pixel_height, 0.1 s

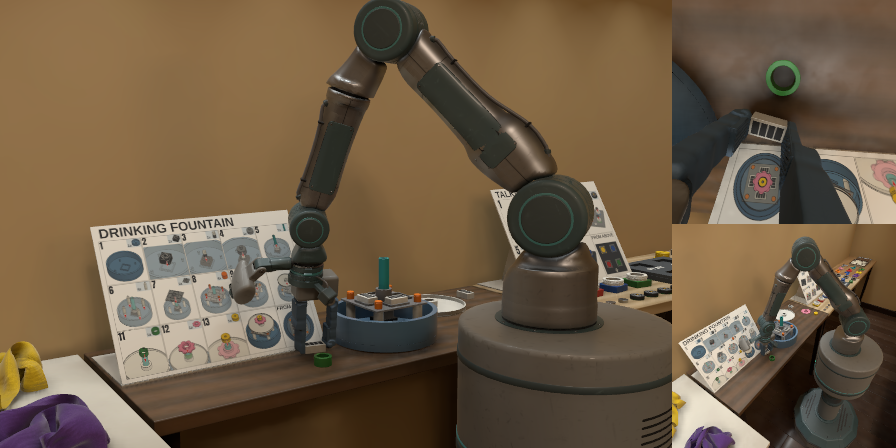R -67 446 1423, -6 98 17, -94 0 -34, 41. Base. Camera 470, 0 14 99, 100 1 0

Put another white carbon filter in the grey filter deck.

R303331048500499500497 B500500500
